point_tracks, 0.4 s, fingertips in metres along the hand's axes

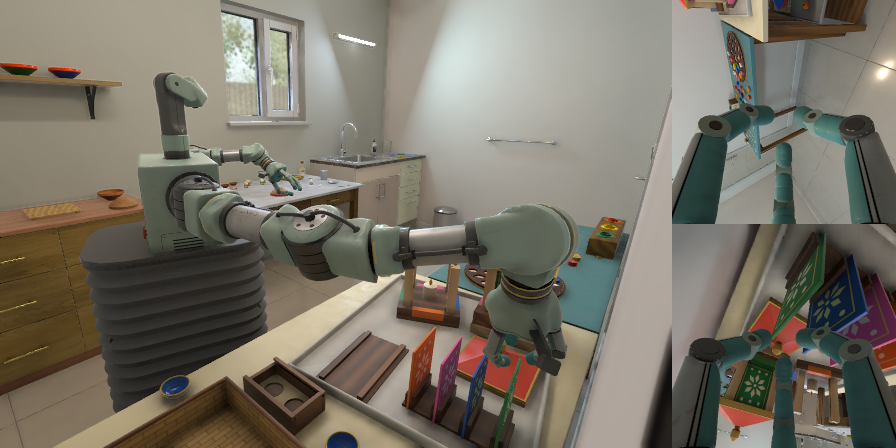R 282 199 551, 22 77 59, -80 -20 56, 28, tips 0 -22 146, 19 11 147, -19 11 147. L -176 -144 1475, 71 67 -22, -68 73 7, 32, tips 0 19 146, 17 -10 146, -29 -17 146. Base. Camera 521, 1 -96 -30
0: (522.2, 300.9, 0.480)
1: (531.7, 356.4, 0.537)
2: (498.7, 344.1, 0.564)
3 thumb: (0.000, -0.022, 0.146)
4 index: (0.019, 0.011, 0.147)
5 middle: (-0.019, 0.011, 0.147)
10: (274.0, 170.4, 1.502)
11: (288.9, 193.3, 1.477)
12: (297.2, 184.1, 1.473)
13 thumb: (0.000, 0.019, 0.146)
14 index: (0.017, -0.010, 0.146)
15 middle: (-0.029, -0.017, 0.146)
base: (0.000, 0.000, 0.000)

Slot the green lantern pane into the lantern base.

0: (522.2, 301.3, 0.477)
1: (531.6, 357.6, 0.534)
2: (498.2, 344.6, 0.562)
10: (274.0, 170.5, 1.502)
11: (288.8, 193.3, 1.477)
12: (297.2, 184.0, 1.473)
13 thumb: (0.000, 0.018, 0.146)
15 middle: (-0.029, -0.018, 0.146)
